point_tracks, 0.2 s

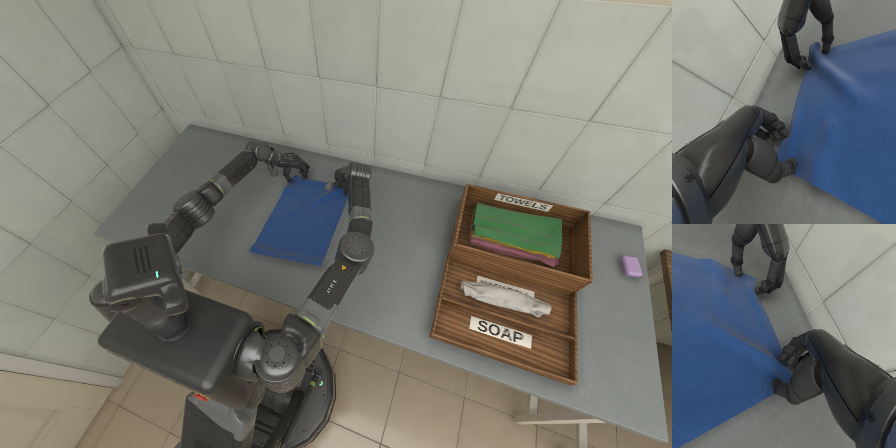R 30 -137 1263, 7 51 85, -42 -76 49, 32, tips 15 27 123, 21 74 125, 4 75 125, -13 70 122, -28 72 109. L -157 -187 1312, 9 53 85, -91 39 -15, 38, tips 16 -22 123, 21 -73 125, 4 -76 125, -13 -71 122, -27 -73 110. Base. Camera 1010, -7 -53 -84
0: (341.1, 168.1, 1.161)
1: (345.5, 193.0, 1.251)
2: (339.9, 183.6, 1.276)
3: (0.015, 0.027, 0.123)
4: (0.021, 0.074, 0.125)
5: (0.004, 0.075, 0.125)
6: (-0.013, 0.070, 0.122)
7: (-0.028, 0.072, 0.109)
10: (290.5, 156.5, 1.211)
11: (289.9, 179.8, 1.308)
12: (303.0, 174.5, 1.317)
13: (0.016, -0.022, 0.123)
14: (0.021, -0.073, 0.125)
15: (0.004, -0.076, 0.125)
16: (-0.013, -0.071, 0.122)
17: (-0.027, -0.073, 0.110)
base: (0.000, 0.000, 0.000)

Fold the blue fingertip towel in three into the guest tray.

0: (341.0, 167.2, 1.152)
1: (345.9, 192.9, 1.240)
2: (339.6, 182.4, 1.269)
3: (0.015, 0.019, 0.124)
4: (0.021, 0.076, 0.125)
5: (0.004, 0.077, 0.125)
6: (-0.013, 0.076, 0.122)
7: (-0.028, 0.078, 0.109)
10: (289.7, 155.2, 1.203)
11: (288.7, 178.9, 1.300)
12: (303.0, 173.1, 1.309)
13: (0.016, -0.016, 0.124)
14: (0.021, -0.078, 0.125)
15: (0.004, -0.079, 0.125)
16: (-0.013, -0.078, 0.122)
17: (-0.027, -0.080, 0.110)
